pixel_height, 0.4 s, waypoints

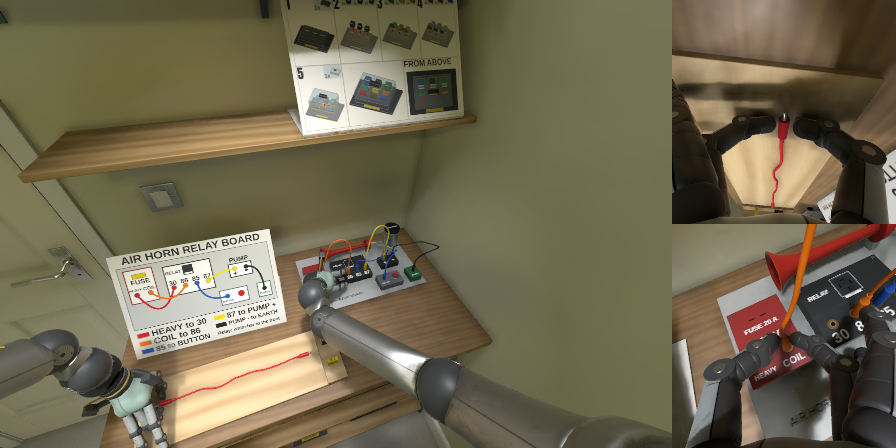R -47 726 593, 4 62 78, 100 3 -7, 8, tips 0 -12 144, 23 78 145, 0 13 147, -23 82 144. L -428 781 232, 22 98 4, -35 4 94, 15, tips 0 17 129, 23 -98 133, 0 -15 131, -23 -102 129. Base. Camera 792, 0 64 77, 100 0 0

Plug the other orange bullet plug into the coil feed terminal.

R320278083500500500506t500495500i500502499m500504500r500501499 L162405009499500500489t500495501i500495495m500507500r500500500 B500500500
